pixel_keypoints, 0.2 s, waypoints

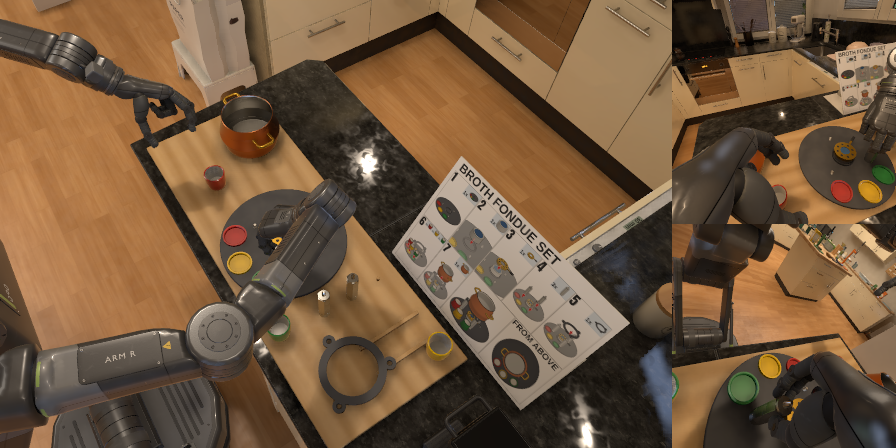R -115 56 1116, 0 54 84, -95 -26 16, 20, tips 15 28 124, 24 62 126, 6 64 124, -10 40 66, -22 39 59. L -336 -187 1101, 29 83 48, -84 46 -30, 66, tips 15 -7 125, 24 -87 126, 6 -87 125, -10 -40 66, -22 -39 59. Base. Camera 1074, 0 -54 -84

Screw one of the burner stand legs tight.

R439493500448545499440534501t500506499i499496499m500498500r500500497l501501497 L310279499316377499357349500t500500500i500500500m500500500r500500500l500500500 B500500500
